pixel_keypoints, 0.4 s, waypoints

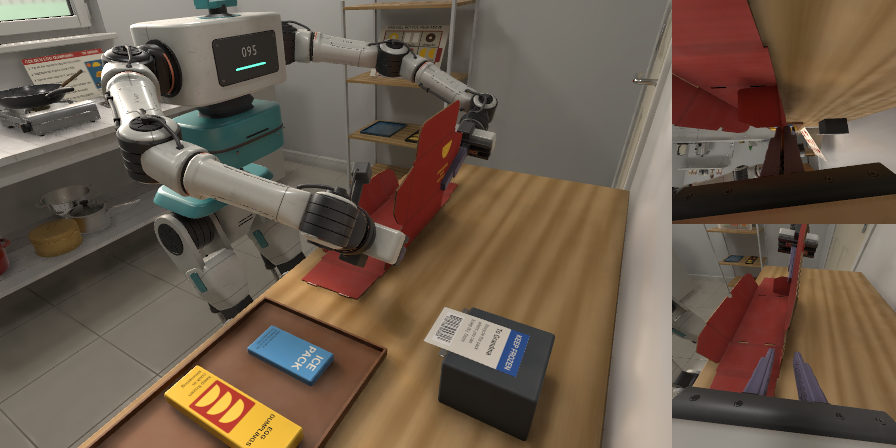R 95 44 754, 40 19 90, 84 31 -44, 34. L 237 -93 934, -50 75 -42, 84 32 -43, 3. Base. Camera 480, -5 -87 -50

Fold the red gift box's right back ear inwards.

R527533472549563455559564473 L624383500608438502600436499 B500500500
